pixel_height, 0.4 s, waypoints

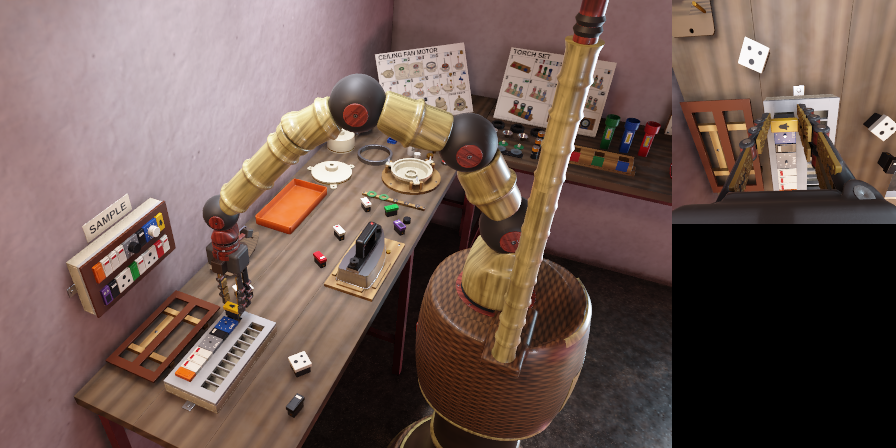R -262 1026 1031, 0 100 1, 90 0 -44, 43. Base. Camera 1122, 0 61 80, 100 0 0

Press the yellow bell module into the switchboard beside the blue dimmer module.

R234299094499500500490 B500500500
